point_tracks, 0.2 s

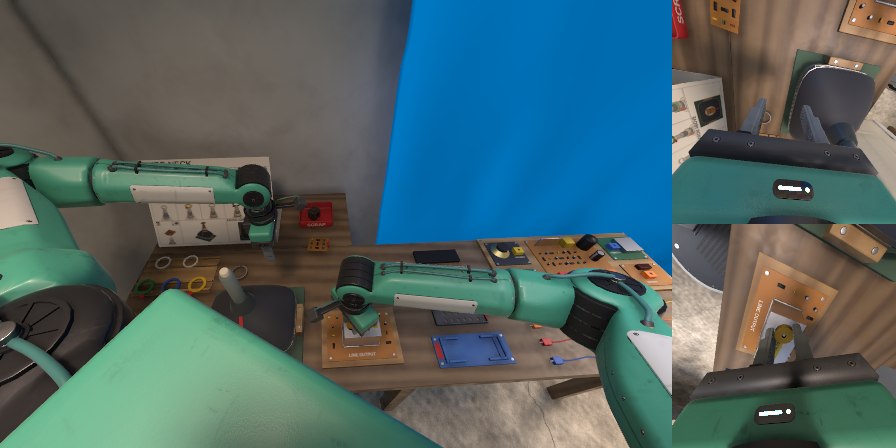R 39 248 631, 0 68 73, -59 -59 55, 26. L -171 64 676, 0 68 74, 5 73 -68, 52. Base. Camera 727, 0 -68 -73
0: (353.2, 300.4, 0.544)
1: (356.7, 330.2, 0.619)
2: (345.2, 315.4, 0.644)
10: (261.3, 215.6, 0.588)
11: (269.1, 258.3, 0.652)
12: (272.3, 236.8, 0.700)
base: (0.000, 0.000, 0.000)

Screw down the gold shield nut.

0: (353.5, 300.9, 0.544)
1: (356.6, 334.2, 0.613)
2: (345.8, 311.9, 0.651)
10: (261.4, 215.6, 0.588)
11: (269.2, 258.3, 0.652)
12: (272.4, 236.8, 0.700)
